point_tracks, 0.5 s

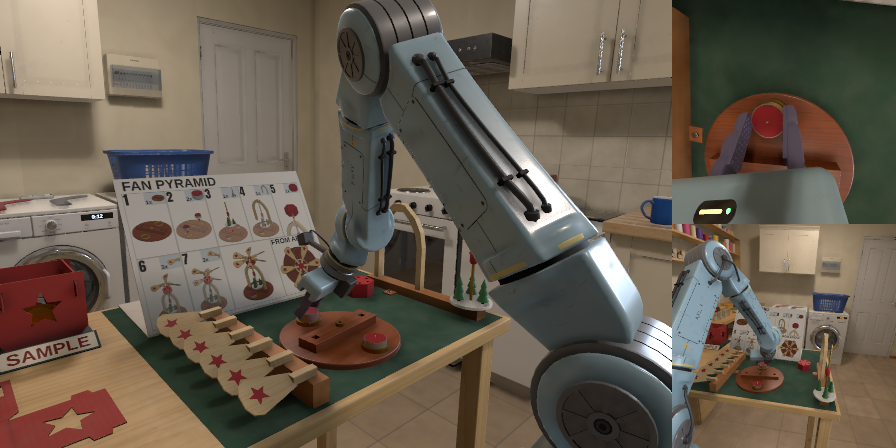R -43 151 833, -47 78 41, 49 -16 86, 36. Camera 1208, 1 -98 -19
0: (343.0, 255.4, 0.783)
1: (304.2, 307.7, 0.808)
2: (320.1, 298.3, 0.857)

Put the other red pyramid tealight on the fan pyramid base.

0: (343.0, 258.4, 0.784)
1: (302.7, 311.4, 0.805)
2: (321.4, 300.1, 0.862)
